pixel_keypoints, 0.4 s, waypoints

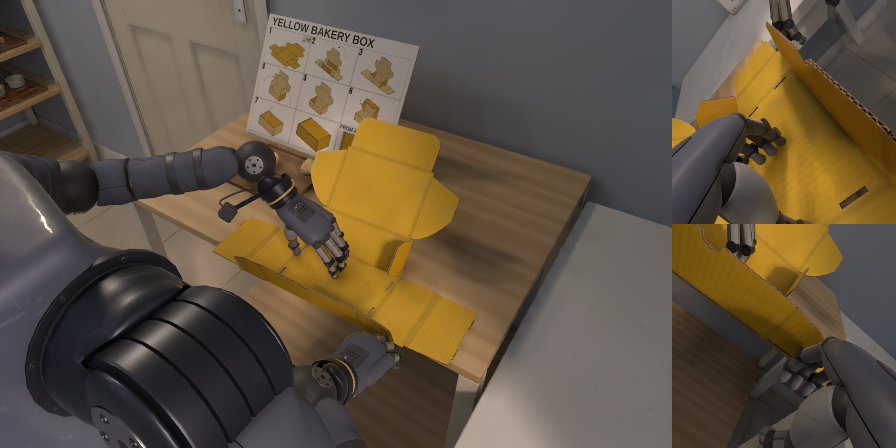R 41 236 821, 18 59 79, 52 -74 43, 49, tips 15 15 124, 21 79 126, 4 79 125, -12 79 122, -28 81 109. L -40 70 989, 14 67 73, -80 -36 48, 80, tips 13 0 124, 21 -97 125, 4 -93 125, -12 -89 121, -28 -91 109. Base. Camera 1500, -5 -75 -66

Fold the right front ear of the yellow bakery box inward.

R536622531534700527553652525t500500500i500499500m500499500r500500500l500500500 L468497510458545508497575513t502501500i500504500m500500500r500500500l500500500 B500500500
